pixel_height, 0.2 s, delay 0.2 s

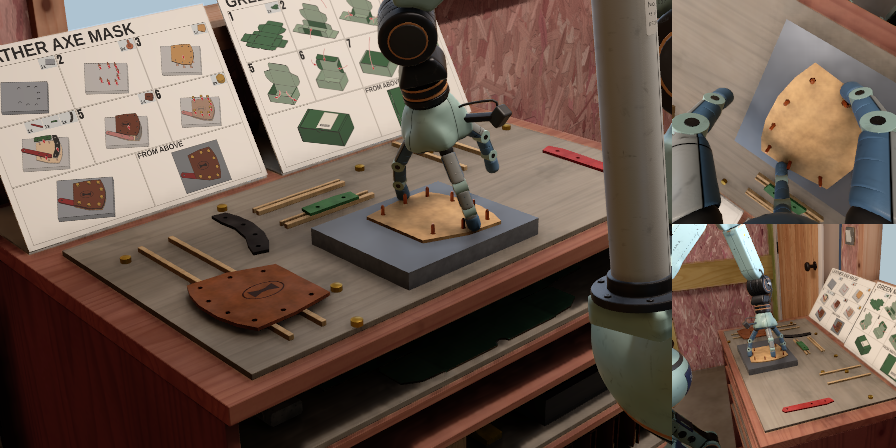R 135 570 1399, 25 95 20, -75 32 -58, 134, tips 0 -70 148, 69 35 147, -69 35 147. Base. Camera 630, -2 40 92, 100 4 0

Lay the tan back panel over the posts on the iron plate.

R455189062500500500508t500488498i503506499m497507499 B500500500
